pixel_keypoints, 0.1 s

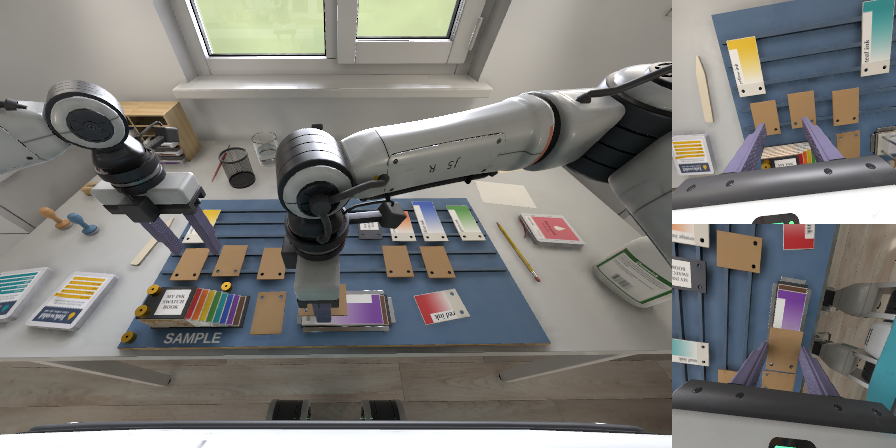R -21 127 391, 0 66 75, 1 75 -66, 57. L -283 46 452, 0 66 75, 100 -1 0, 66. Base. Head 0 49. Camera 457, 0 -66 -75

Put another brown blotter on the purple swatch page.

R485560535488584521487643533 B500500500
